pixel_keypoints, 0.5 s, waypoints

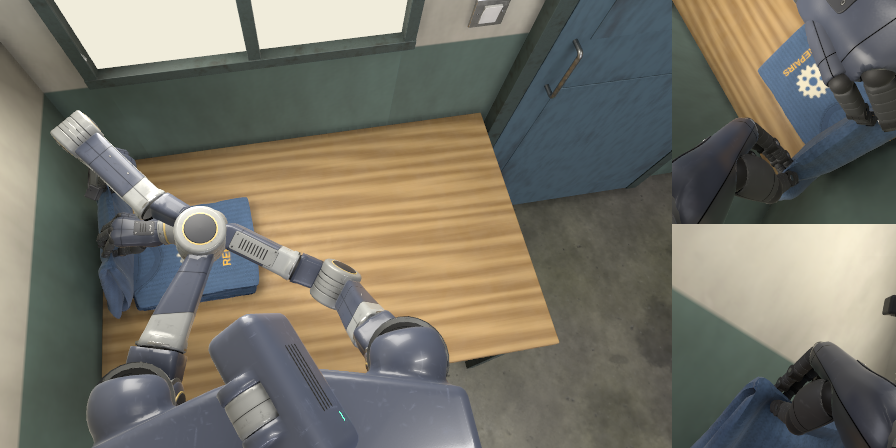R -498 60 1067, -76 36 54, -64 -28 -72, 3, tips 15 32 124, 21 50 126, 3 49 127, -13 49 123, -27 49 110. L -525 -84 1127, -63 33 70, -74 0 -67, 1, tips 17 -36 125, 20 -53 126, 6 -51 126, -12 -48 122, -27 -49 109. Base. Camera 1314, 2 -39 -92

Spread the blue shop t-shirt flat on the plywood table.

R317515521293544520286542525t505536483i496477489m501487492r500499499l500500500 L306418521286449523292449518t503461480i499521490m498512494r499500499l500499500 B500500500
